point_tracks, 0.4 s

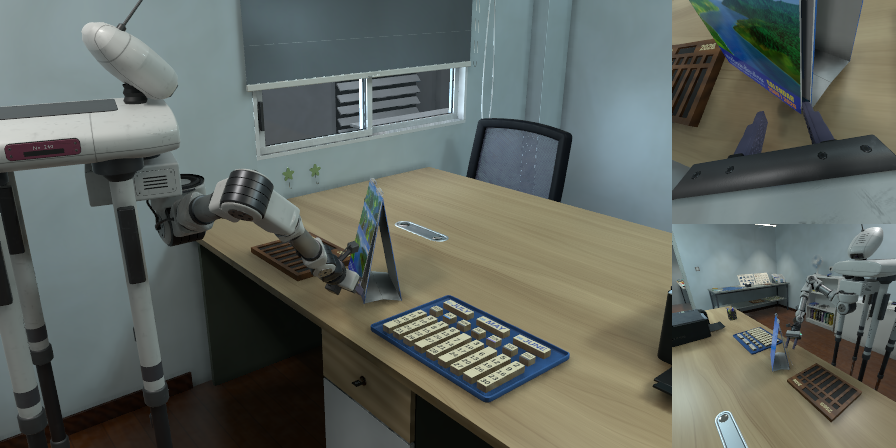R 40 177 1745, 35 38 86, 83 29 -47, 50. Base. Camera 1558, -3 -94 -34
0: (334.4, 272.8, 1.643)
1: (339.0, 282.0, 1.762)
2: (360.1, 290.4, 1.729)
base: (0.000, 0.000, 0.000)

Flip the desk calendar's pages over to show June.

0: (339.9, 276.9, 1.628)
1: (335.6, 282.8, 1.749)
2: (358.6, 291.2, 1.730)
